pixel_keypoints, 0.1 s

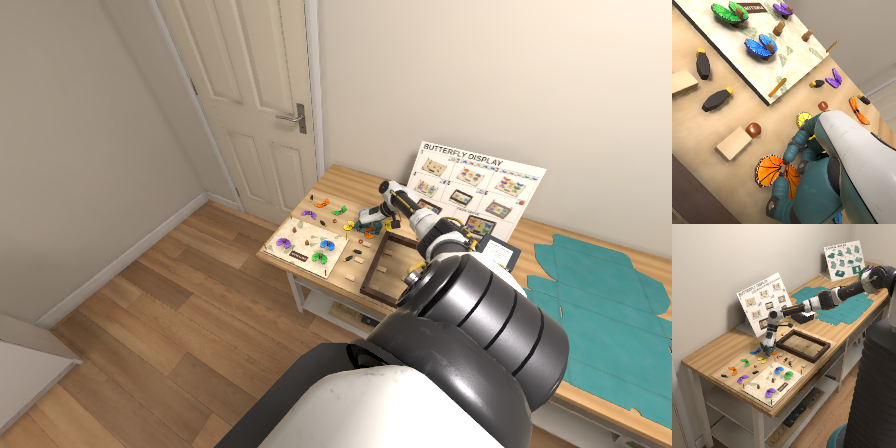R 124 38 941, 0 66 75, -98 -15 13, 9, tips 17 29 106, 18 63 108, 6 44 68, -10 40 61, -21 40 55. Base. Head -46 49. Camera 739, 0 -66 -75

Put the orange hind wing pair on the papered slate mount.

R533481498531512499527512497t500502499i500497499m500500498r500501499l500501498 B500500500
